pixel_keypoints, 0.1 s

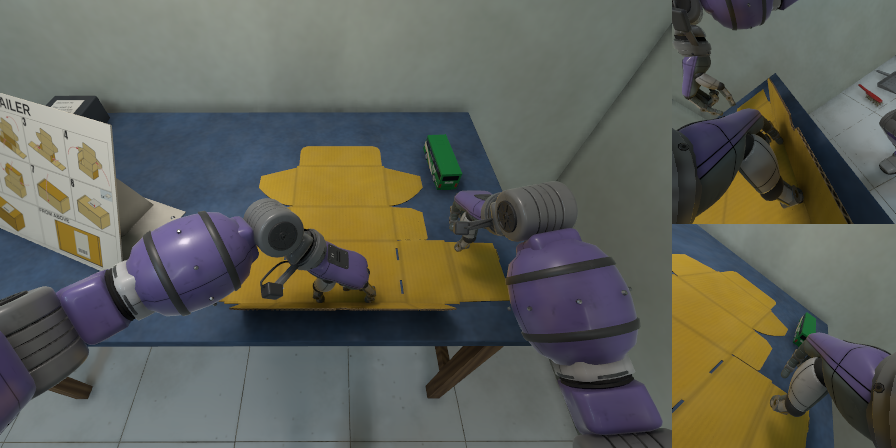R 232 22 632, 0 62 79, -1 -79 62, 18, tips 16 24 124, 15 70 125, 7 43 74, -10 41 66. L 16 136 605, 0 62 79, -100 0 0, 49, tips 15 -3 124, 15 -91 125, 6 -44 74, -10 -40 66. Base. Head 0 52. Camera 583, 0 -62 -79

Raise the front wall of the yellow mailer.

R640451500t500501500i500500500m500500500r500500499 L509558500490608500524608500t501499500i500500500m500500499r500501500 B497500501
